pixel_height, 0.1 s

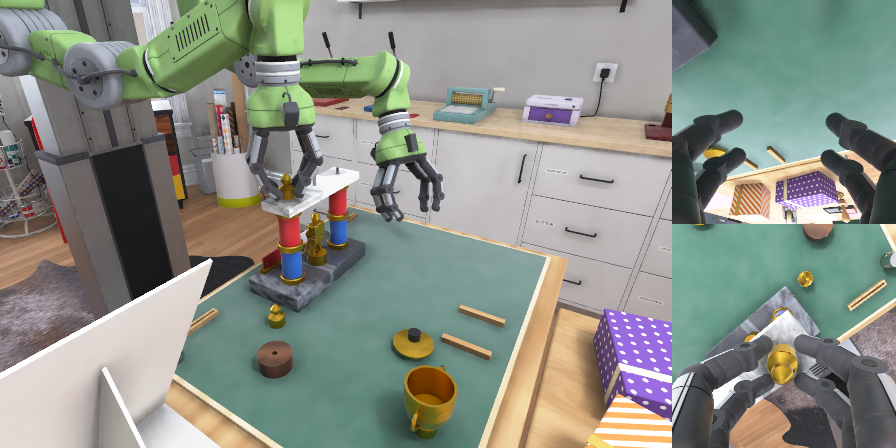R -79 216 566, 0 100 0, -95 0 -31, 16, tips 18 -16 147, 18 16 147, -18 16 147, -18 -16 147. L 141 311 686, 20 90 -38, 89 0 46, 68, tips 18 42 146, 18 -42 146, -18 -42 147, -18 42 146. Base. Camera 424, 0 45 90, 100 1 0

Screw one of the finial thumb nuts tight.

R285185208500502499496t500503500i500497500m500497500r500503500 L411208113t500500500i500500500r500500500 B500500500
